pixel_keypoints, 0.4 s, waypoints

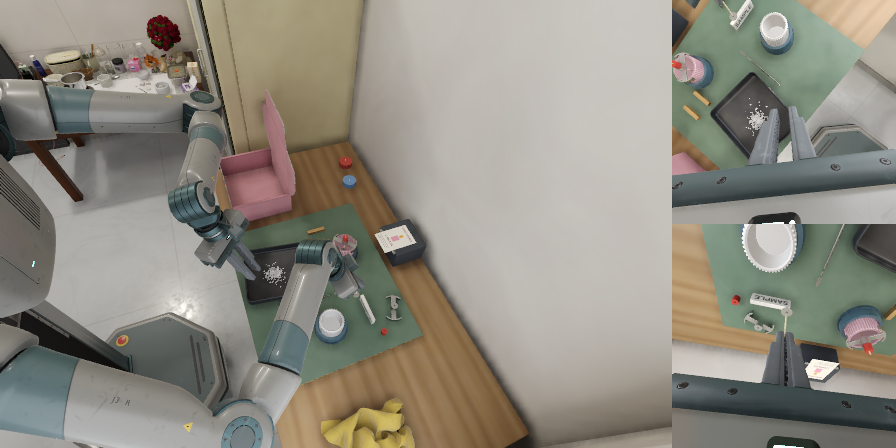R 61 162 938, 40 36 84, -43 -74 52, 1. L -211 118 875, 28 63 73, -37 77 -52, 15. Base. Camera 989, 6 -60 -80

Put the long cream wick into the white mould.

R475609443497628449496622445 L392527500412577500419560500 B500500500
